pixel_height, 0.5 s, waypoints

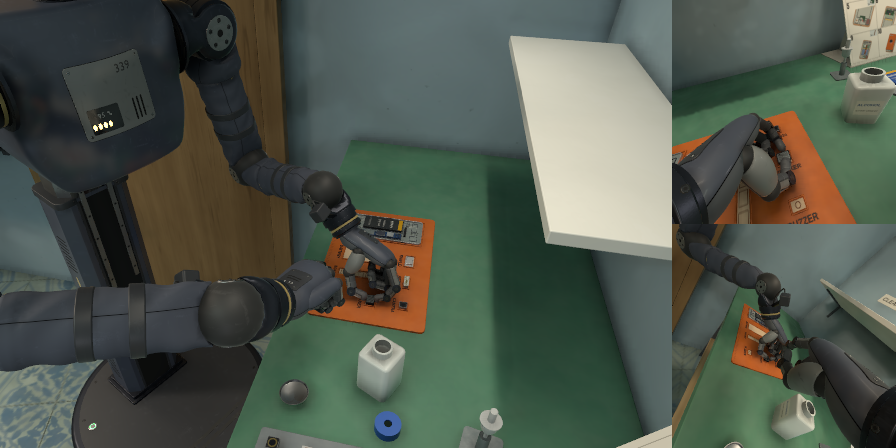R -23 551 506, 25 94 25, 48 -34 81, 0, tips 33 78 95, 29 109 122, 6 40 64, -10 38 59, -22 38 54. L 73 664 630, -5 88 -47, -98 5 20, 4, tips 18 -32 107, 18 -59 108, 7 -43 69, -10 -41 61, -22 -40 55. Camera 670, 1 61 79, 100 -1 0

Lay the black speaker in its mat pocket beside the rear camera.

R315309118500500500500t500500500i500500500m500500500r500500500l500500500 L370302004500500500506t500503500i499494500m500500502r500500502l500500501
